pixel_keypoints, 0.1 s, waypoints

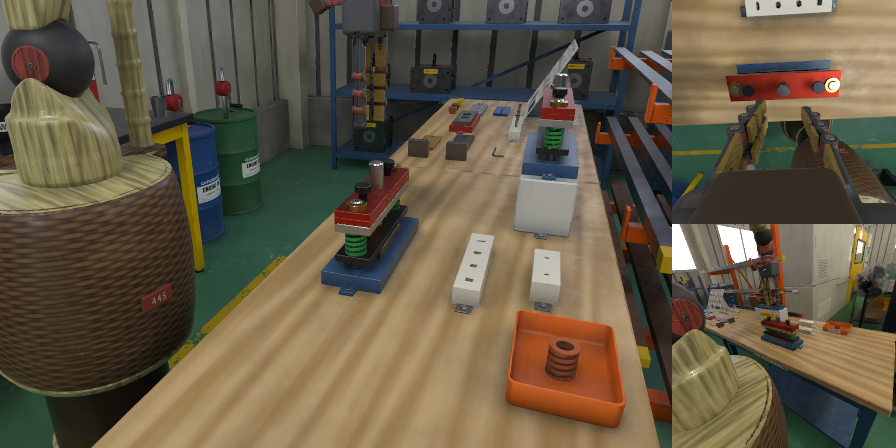R 50 -185 876, 2 92 39, -36 37 -86, 50. Base. Camera 430, -1 -92 -39

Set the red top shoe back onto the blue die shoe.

R524196495532308495517318494 B500500500
